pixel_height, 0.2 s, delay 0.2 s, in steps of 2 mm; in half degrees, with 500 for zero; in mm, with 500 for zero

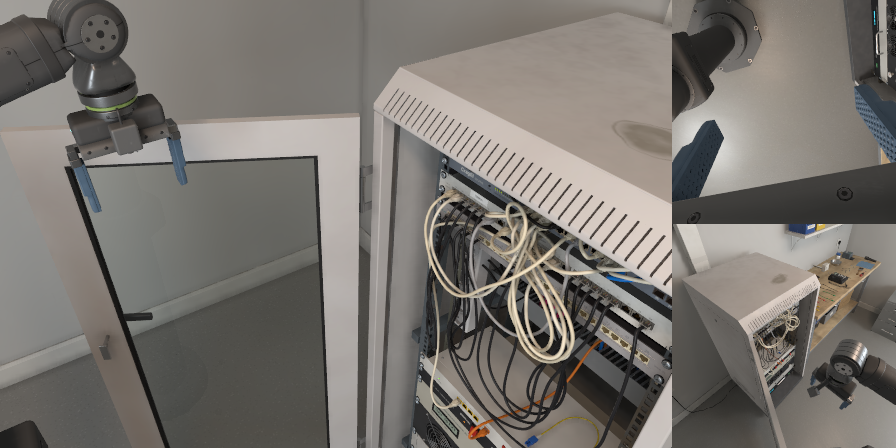R -283 413 650, 3 100 2, 86 -3 50, 110. Camera 1685, -1 59 80, 100 2 0

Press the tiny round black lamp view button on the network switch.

R184202625510512475420
